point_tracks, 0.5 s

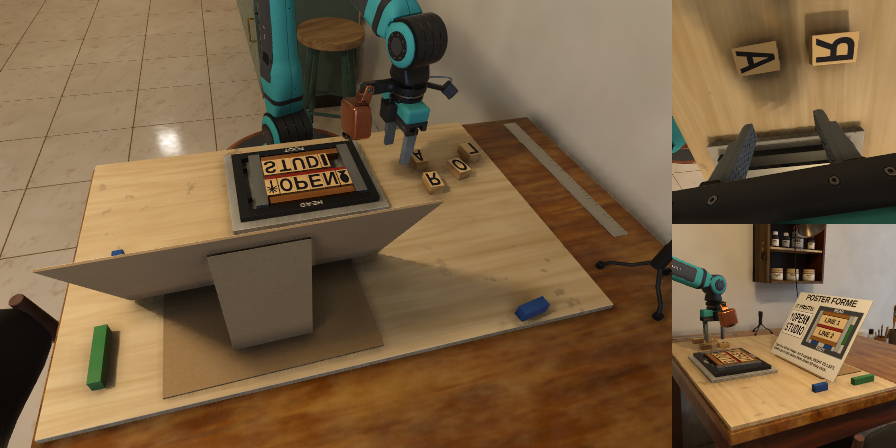R 129 -160 885, -5 70 71, 35 68 -65, 64. Camera 593, 3 -70 -71
0: (405.3, 95.4, 0.799)
1: (387.2, 136.8, 0.912)
2: (404.9, 159.0, 0.858)

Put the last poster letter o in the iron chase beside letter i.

0: (473.9, 97.3, 0.808)
1: (446.4, 138.4, 0.919)
2: (471.0, 159.6, 0.868)
